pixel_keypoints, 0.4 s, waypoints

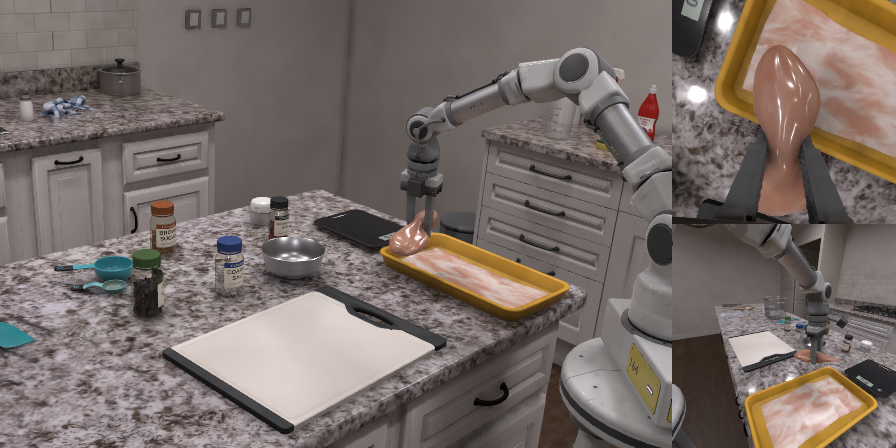R 180 17 1740, -1 90 44, 88 22 -42, 27. Camera 1639, 6 -94 -35

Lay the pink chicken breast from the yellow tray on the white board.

R550458426537536424556541432
